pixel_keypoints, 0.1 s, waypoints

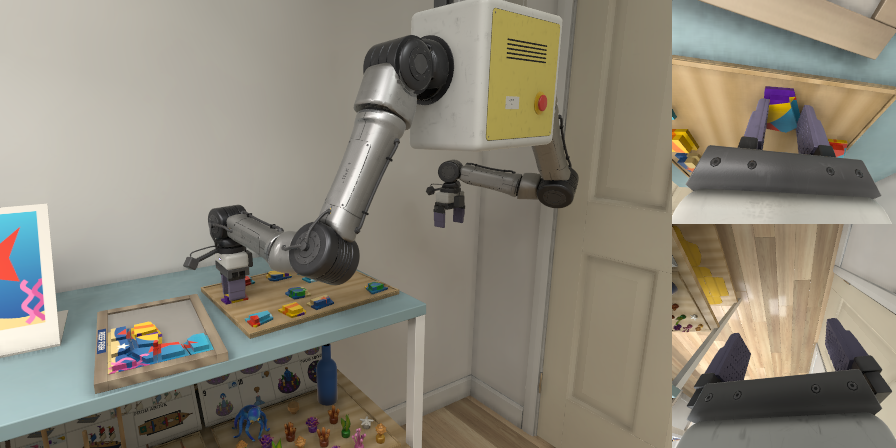R 389 -9 1531, 2 97 23, 77 -16 62, 94. L -248 163 1079, 2 97 23, -52 -18 84, 36. Base. Camera 1287, -2 -97 -23

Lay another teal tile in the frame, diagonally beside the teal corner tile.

R613443500 L393515496394582493400592499 B500500500
